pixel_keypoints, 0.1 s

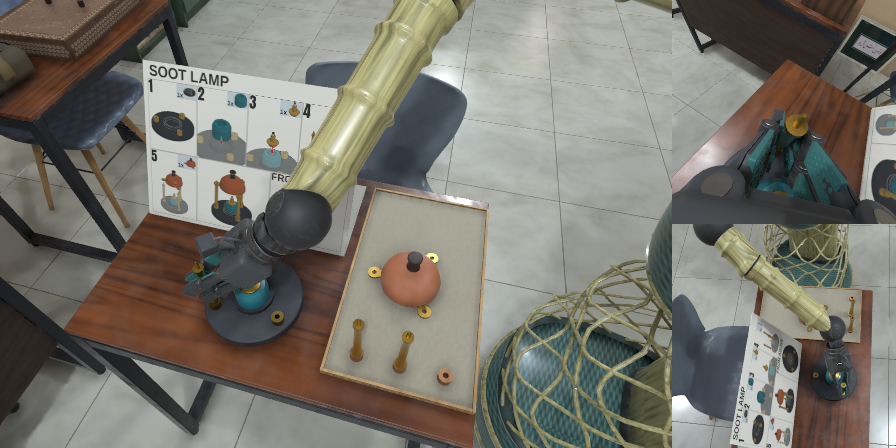R -213 98 675, -71 46 53, -4 -78 62, 11. Camera 671, -1 -63 -78

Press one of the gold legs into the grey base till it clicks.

R413549514368603518370586508
